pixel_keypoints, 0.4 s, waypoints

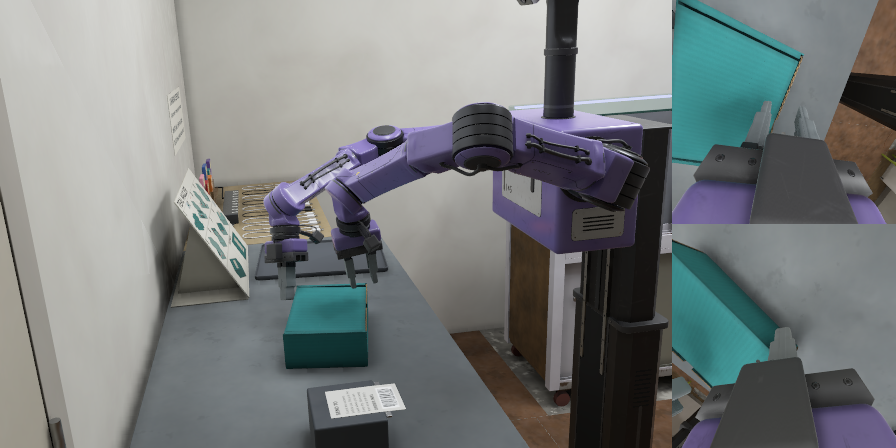R -109 159 1458, 4 99 -10, -73 10 67, 0. L 57 115 1377, 15 86 49, 97 -23 9, 36. Base. Camera 624, -6 -96 -28

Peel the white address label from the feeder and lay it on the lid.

R445489483453569485443569489 L531562374551581419531611416 B500500500
